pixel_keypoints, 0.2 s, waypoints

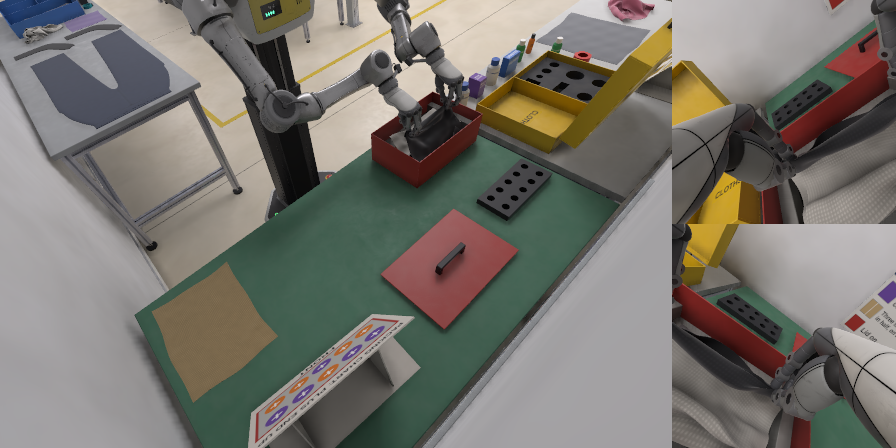R 249 -310 1161, 22 68 70, 63 45 -64, 0, tips 17 43 133, 26 57 135, 6 60 134, -11 47 60. L 392 -422 1228, 21 68 70, -62 -46 63, 0, tips 18 -46 134, 26 -59 137, 6 -62 133, -11 -47 60. Base. Camera 1727, -11 -60 -79

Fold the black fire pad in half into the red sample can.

R566309515567358512572361512t501510496i499494497m500496498r500500500 L605271515603319512608321512t501487495i497511496m500501500r500501500 B500500500
